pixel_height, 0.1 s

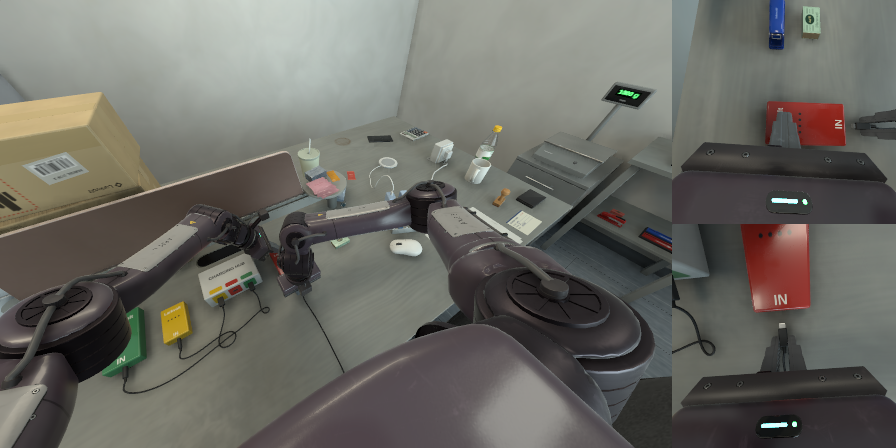R -108 647 321, -9 99 14, 84 0 54, 11. L -189 615 447, 50 82 28, 50 0 -87, 0. Base. Camera 666, 0 74 68, 100 0 0

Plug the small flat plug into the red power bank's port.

R299288018500499500489 L279249051500500500500 B500500500
